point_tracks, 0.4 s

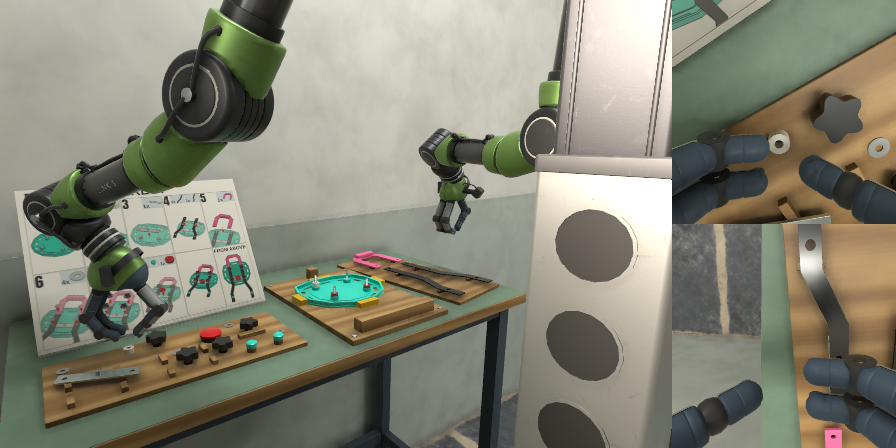R 310 22 1137, 4 97 23, -73 18 -66, 24, tips 0 -21 129, 12 20 131, -12 20 131. L -342 187 709, 6 98 19, 100 -6 0, 17, tips 0 18 130, 12 -17 131, -12 -17 130. Base. Camera 355, 0 -98 -19
0: (453.1, 186.3, 1.109)
1: (456.6, 229.6, 1.151)
2: (447.4, 232.9, 1.122)
3: (0.000, -0.021, 0.129)
4: (0.012, 0.020, 0.131)
5: (-0.012, 0.020, 0.131)
10: (116.5, 266.4, 0.685)
11: (139.2, 335.4, 0.709)
12: (116.7, 336.7, 0.709)
13: (0.000, 0.018, 0.130)
14: (0.012, -0.017, 0.131)
15: (-0.012, -0.017, 0.130)
base: (0.000, 0.000, 0.000)

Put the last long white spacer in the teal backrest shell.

0: (453.0, 186.3, 1.109)
1: (456.5, 229.6, 1.151)
2: (447.4, 232.9, 1.122)
10: (118.3, 275.5, 0.690)
11: (140.6, 343.8, 0.713)
12: (118.5, 345.1, 0.713)
14: (0.012, -0.018, 0.130)
15: (-0.012, -0.016, 0.130)
